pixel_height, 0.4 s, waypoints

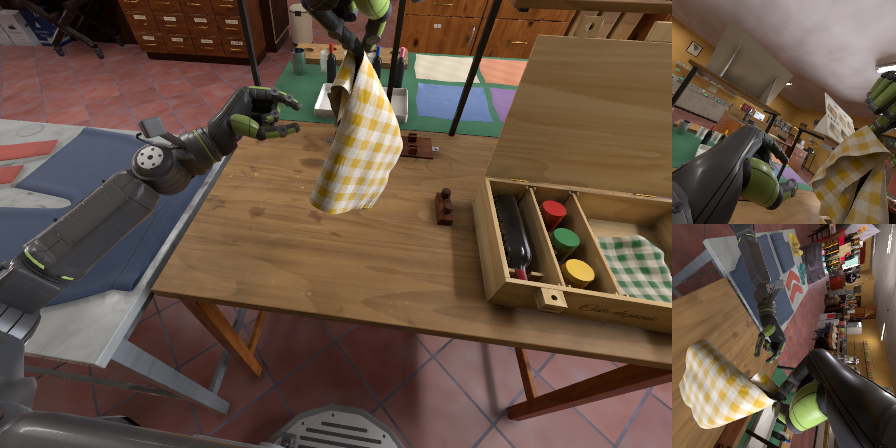R 21 132 391, 23 81 53, -96 12 24, 0, tips 14 31 123, 18 43 123, 6 45 62, -10 43 56, -22 42 51. L -73 260 451, 99 13 4, -3 48 -88, 12, tips 15 -27 124, 16 -66 125, 6 -44 74, -10 -40 66, -21 -39 59. Base. Head 8 50. Camera 533, 0 77 64, 100 0 0

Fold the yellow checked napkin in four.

R349032411500517500500t503517495i504485492m500500500r500500500l501499500 L298112281506496493501t500500500i500500500m500500499r500500499l500500500 B500500500 E500500
